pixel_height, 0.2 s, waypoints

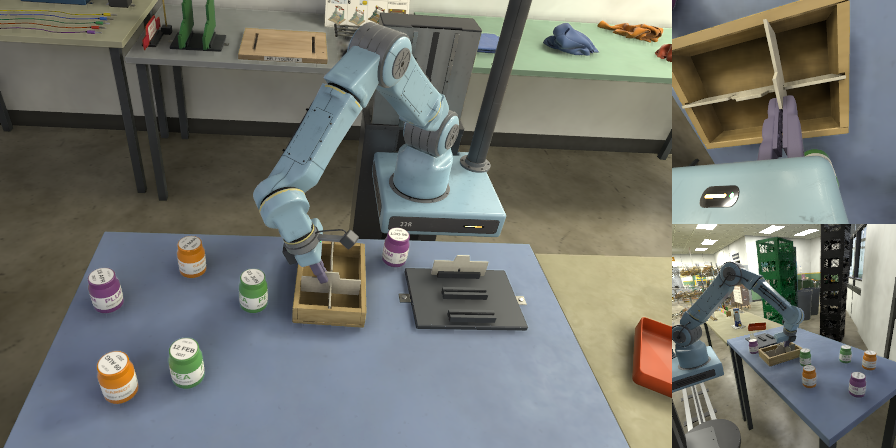R 27 735 751, 43 90 -1, -3 0 -100, 2. Camera 803, 5 63 78, 100 -7 0

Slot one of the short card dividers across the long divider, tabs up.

R321277063500500500498
